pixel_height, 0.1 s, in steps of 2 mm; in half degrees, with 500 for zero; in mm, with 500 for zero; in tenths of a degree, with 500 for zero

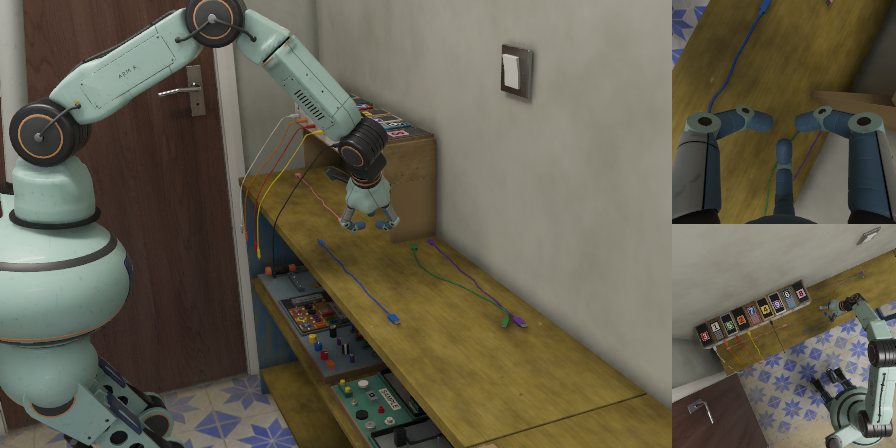R 44 607 1509, 5 85 52, 90 -27 35, 26, tips 0 -21 133, 18 11 132, -18 11 132. Base. Camera 1460, -2 37 93, 100 5 0

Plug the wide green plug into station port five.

R388225418500501500501t500500500i500500500m500500500 B500500500
